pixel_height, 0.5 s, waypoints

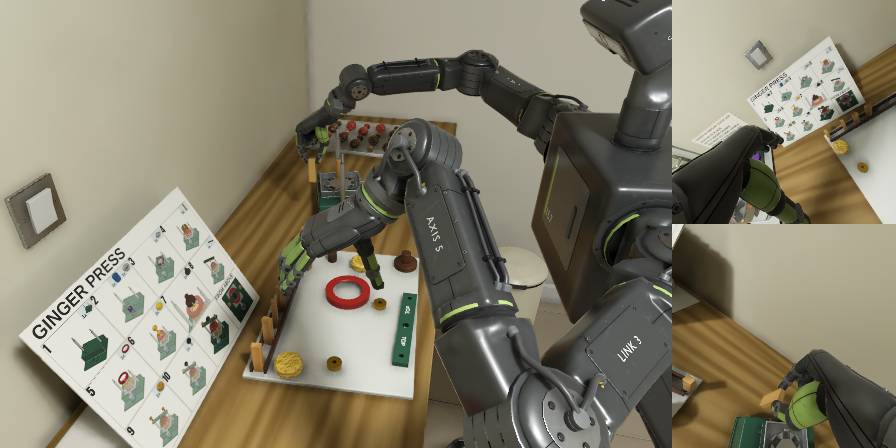R -66 540 1159, -1 100 -2, -97 -1 26, 6, tips 16 32 124, 16 61 125, 7 45 63, -10 42 56, -22 41 51. L -7 429 535, 0 100 0, 99 0 -10, 96, tips 15 12 123, 21 -106 124, 4 -106 125, -13 -107 122, -28 -104 102. Base. Camera 736, -1 54 84, 100 1 0

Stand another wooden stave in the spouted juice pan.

R338162158501465501494t502514496i502486495m500500500r500500500l501500501 L333278307500500500500 B500500500
